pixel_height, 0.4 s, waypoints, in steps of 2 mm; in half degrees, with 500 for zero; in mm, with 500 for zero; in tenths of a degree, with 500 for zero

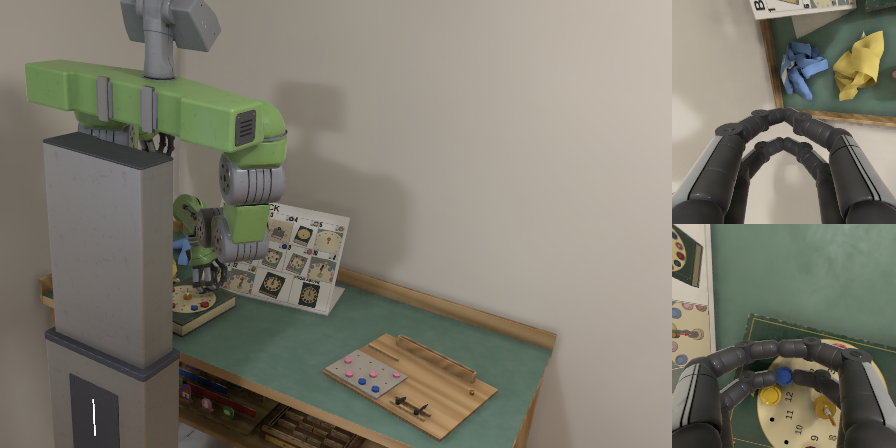R -263 955 1765, 33 94 -11, -29 0 -96, 0, tips 18 -11 126, 18 2 124, -18 15 130, -18 -15 130. L -473 627 2008, 24 85 46, -54 51 -67, 0, tips 19 4 146, 18 -5 145, -18 -5 146, -18 4 146. Base. Camera 1816, 4 37 93, 100 -9 0

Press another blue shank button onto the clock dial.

R215290430500500501500t500502500i500498498m500483490r500517490 L162152595t500470480i500539471m500539470r500461470 B500500500
